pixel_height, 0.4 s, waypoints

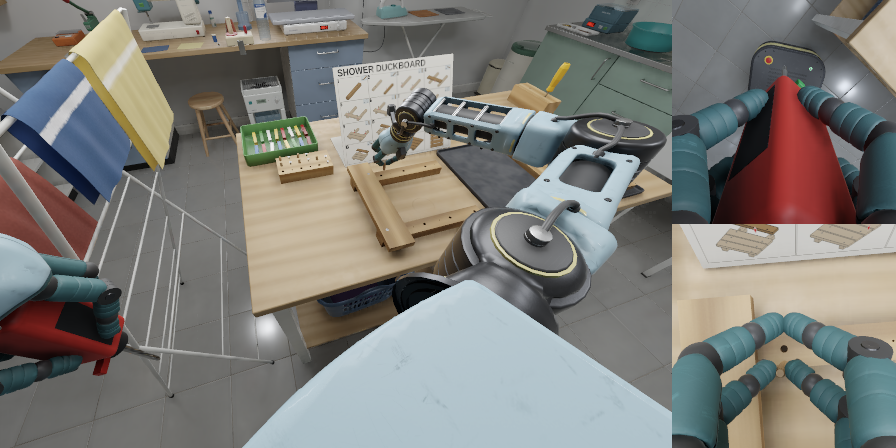R 146 453 618, -11 88 47, 98 1 22, 0, tips 19 -7 130, 19 7 130, -19 8 131, -19 -13 131. L -252 252 64, 0 100 0, 55 0 84, 16, tips 21 15 129, 19 -17 129, -19 -16 130, -19 18 130. Base. Head -46 52. Camera 552, 0 78 62, 100 0 0

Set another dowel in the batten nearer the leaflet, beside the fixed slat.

R384159088500502500500t500502499i500496499m500496499r500504499 L074332301500500500485t498469481i499544466m499545463r499455466 B500500500
